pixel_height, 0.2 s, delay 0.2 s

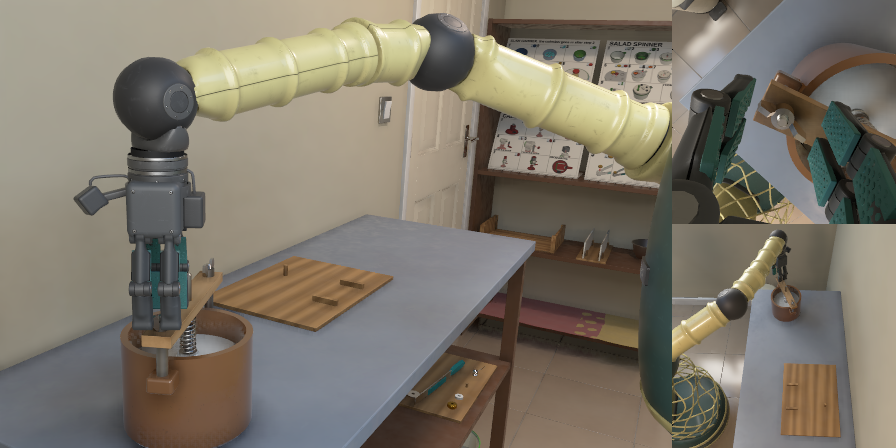R -187 279 701, 0 100 0, -9 0 100, 52. Base. Camera 484, 1 24 97, 100 -4 0

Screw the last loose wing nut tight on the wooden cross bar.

R161304204500405500500 B500500500
